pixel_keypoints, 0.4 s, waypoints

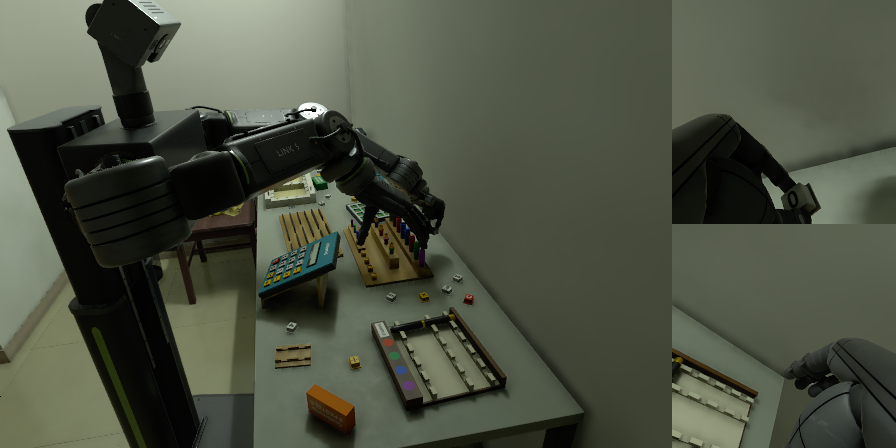R 91 25 711, 6 89 45, 100 -4 -6, 81, tips 13 -10 103, 18 89 104, 3 90 105, -11 90 102, -24 88 86. L 270 11 1185, 8 89 44, -80 32 -51, 6, tips 12 -25 105, 13 -51 106, 5 -37 56, -9 -34 50, -18 -34 45. Base. Camera 640, -7 -89 -45

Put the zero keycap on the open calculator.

R553419501523523500584519500 L578397552577458550581456545t500492498i501508498m500500501r500500500l500500500 B500500500
